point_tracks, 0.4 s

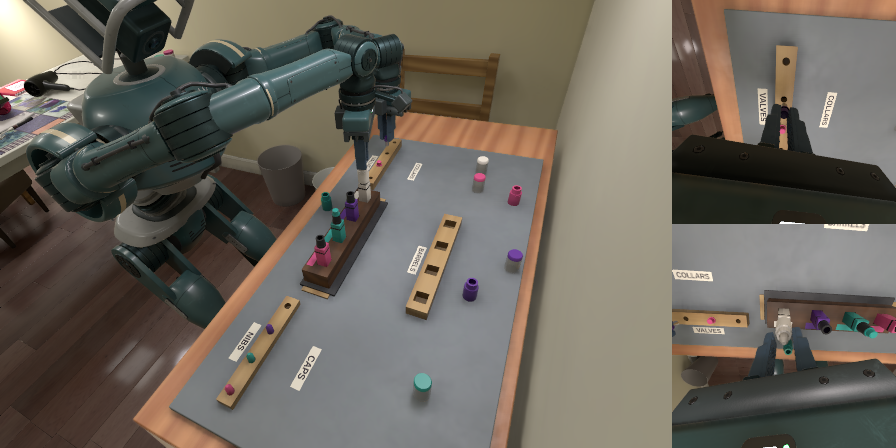R 55 -134 801, 10 74 67, -17 68 -72, 23. L 131 -229 994, 11 73 68, 80 34 -49, 10. Base. Camera 604, -11 -73 -67
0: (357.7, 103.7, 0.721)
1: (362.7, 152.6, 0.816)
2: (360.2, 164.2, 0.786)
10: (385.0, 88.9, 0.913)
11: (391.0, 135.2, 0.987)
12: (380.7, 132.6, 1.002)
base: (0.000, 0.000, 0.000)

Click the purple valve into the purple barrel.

0: (358.5, 91.2, 0.697)
1: (365.1, 140.5, 0.799)
2: (361.6, 157.2, 0.755)
10: (384.0, 88.1, 0.903)
11: (388.3, 134.6, 0.979)
12: (381.6, 132.7, 0.989)
